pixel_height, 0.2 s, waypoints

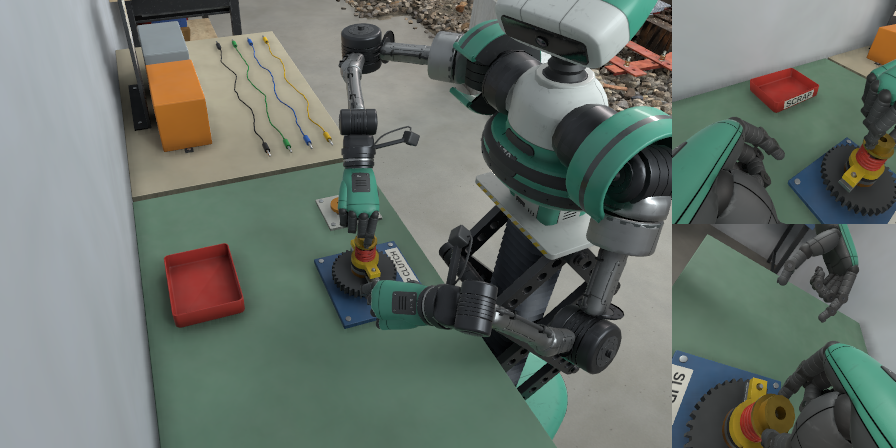R 66 724 821, 1 100 0, 2 0 -100, 19, tips 15 22 124, 15 67 126, 7 44 68, -10 40 60, -21 40 54. L 100 707 649, 4 74 68, 100 0 -6, 48, tips 15 -4 124, 15 -89 126, 6 -44 75, -10 -40 66, -22 -40 59. Base. Camera 869, 1 65 76, 100 -1 0

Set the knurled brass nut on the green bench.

R365234146500463500485t501518496i503482495m500500497r500501497l500501498 L389293162500500500499t500499500i500500500m500500500r500500500l500500500 B500500500
